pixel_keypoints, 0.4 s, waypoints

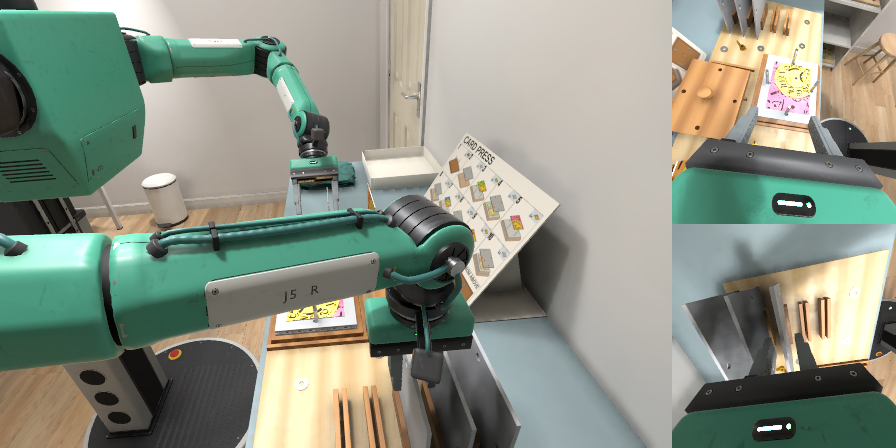R 97 193 442, 7 85 52, -100 9 0, 32. L -43 -34 811, 9 97 -23, -100 9 -1, 75. Base. Camera 1360, -7 -86 -51

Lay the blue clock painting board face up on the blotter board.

R580624501584726500567728500 B500500500
